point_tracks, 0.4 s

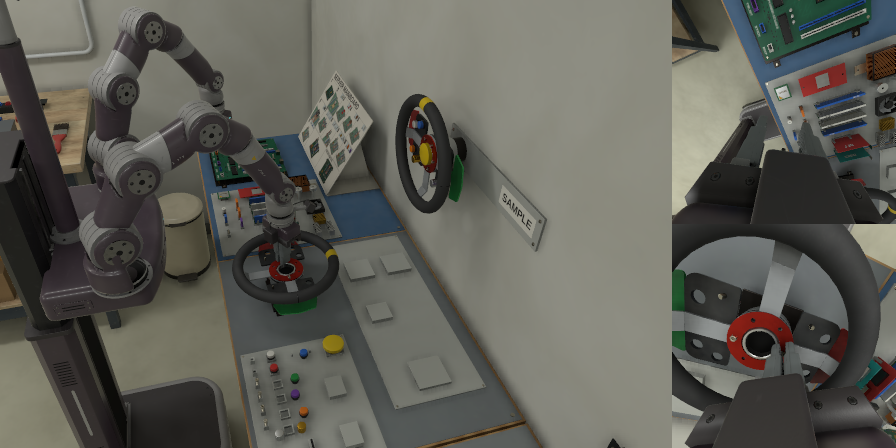R -141 88 1494, -2 79 62, -72 -44 53, 7. L -367 -239 1753, -1 79 61, 97 16 -18, 46. Base. Camera 1951, 2 -79 -61
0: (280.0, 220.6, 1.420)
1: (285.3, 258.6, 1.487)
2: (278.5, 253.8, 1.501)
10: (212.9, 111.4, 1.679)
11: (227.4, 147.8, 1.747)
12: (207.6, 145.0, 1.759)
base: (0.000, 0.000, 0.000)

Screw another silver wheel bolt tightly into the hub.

0: (279.7, 220.8, 1.421)
1: (288.8, 258.1, 1.490)
2: (274.3, 254.6, 1.500)
10: (212.7, 111.4, 1.679)
11: (227.3, 147.8, 1.747)
12: (207.5, 144.9, 1.759)
